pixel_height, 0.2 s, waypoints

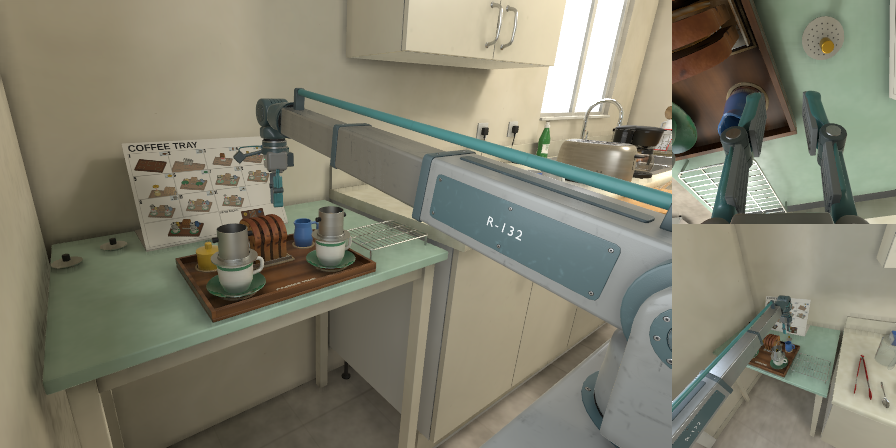R -158 272 986, 0 100 -1, -34 1 94, 30. Base. Camera 398, 0 33 95, 100 -1 0

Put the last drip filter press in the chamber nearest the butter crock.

R267207091500500500502 B500500500
